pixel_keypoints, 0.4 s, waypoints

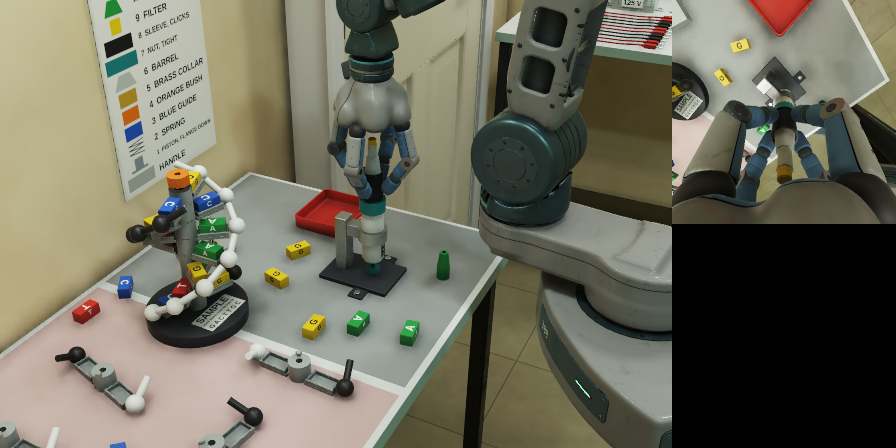R 52 -64 1172, 3 86 52, 89 22 -41, 29, tips 0 -23 158, 26 0 157, 0 25 158, -24 0 158. Base. Camera 727, -3 -85 -52

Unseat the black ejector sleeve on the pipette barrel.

R535318500526430497545436503t500518490i473500487m500472485r528500485 B500500500
